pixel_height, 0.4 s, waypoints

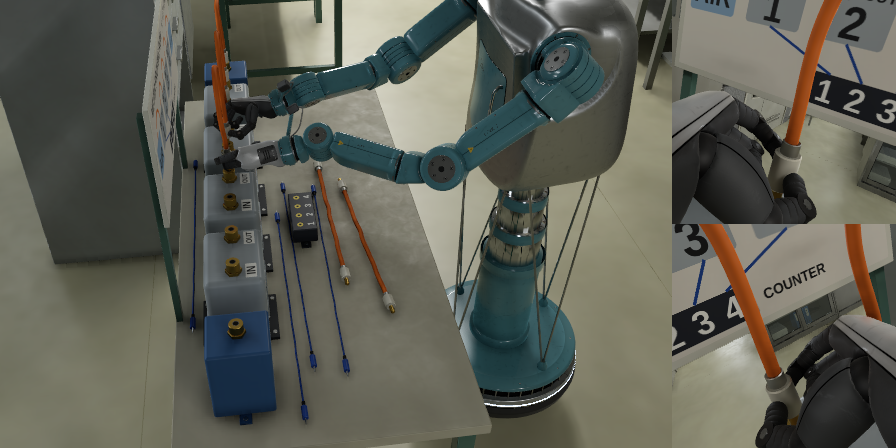R -269 961 1508, -55 46 -69, -80 -4 60, 7, tips 18 31 107, 18 62 108, 7 45 63. L -257 963 1410, -77 46 44, 58 23 78, 7, tips 21 -32 106, 19 -62 108, 6 -45 63. Base. Camera 1204, 0 63 78, 100 1 0

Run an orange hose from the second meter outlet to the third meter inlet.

R223137235500500500493t501516492i504482489m500500500 L223162233500500500493t501483489i501515493m500500500
